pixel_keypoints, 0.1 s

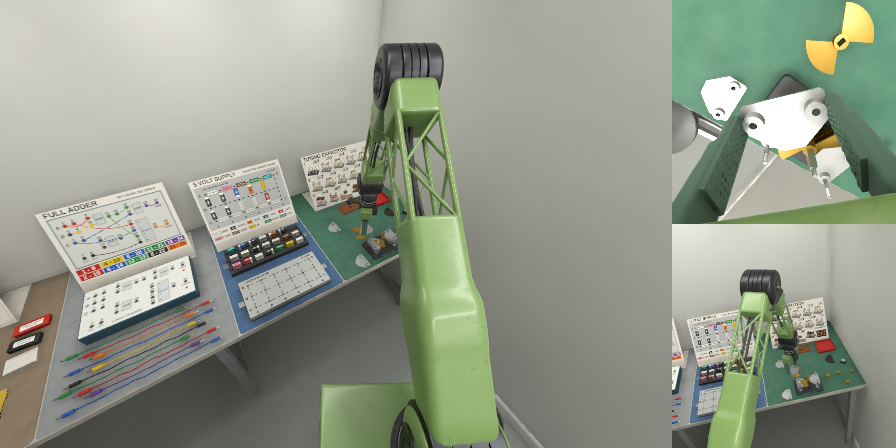R 130 16 1136, 0 72 69, 17 -68 71, 68. Base. Head -1 44. Camera 919, 0 -72 -69

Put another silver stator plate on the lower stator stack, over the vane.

R534475492532514497529497488 E499500
